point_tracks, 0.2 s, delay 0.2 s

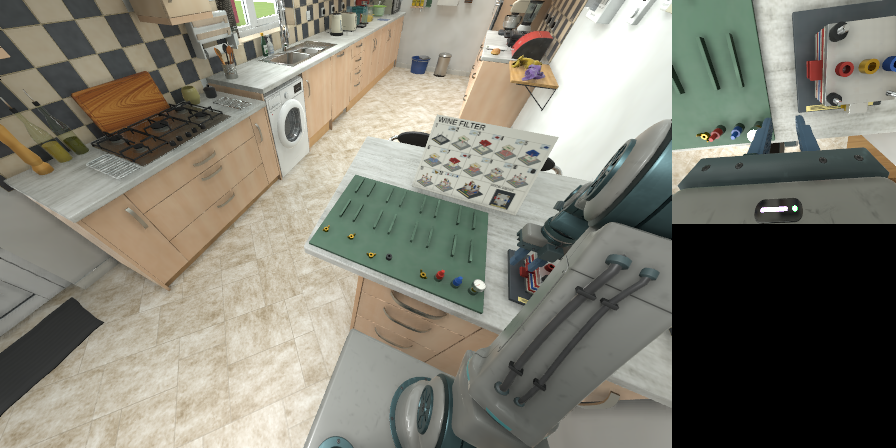R 508 107 607, 0 66 76, 89 34 -30, 33. Base. Camera 669, 0 -65 -76
0: (555.1, 235.1, 0.516)
1: (511.5, 258.6, 0.615)
2: (533.6, 266.2, 0.599)
base: (0.000, 0.000, 0.000)

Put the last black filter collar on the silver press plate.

0: (502.6, 230.0, 0.547)
1: (469.0, 253.1, 0.646)
2: (489.0, 260.2, 0.630)
